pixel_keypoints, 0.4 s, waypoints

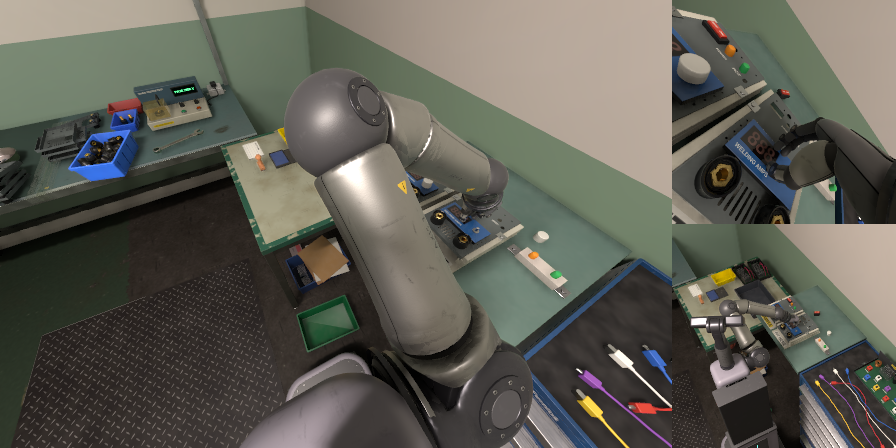R 320 -17 545, 0 58 81, 88 -39 28, 16, tips 13 28 103, 20 55 104, 5 58 104, -9 35 52. Base. Head -26 54. Camera 503, 0 -59 -81

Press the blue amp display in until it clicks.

R663424469626487471639477476t499493501i500503501m500501501r500499504 B500500500
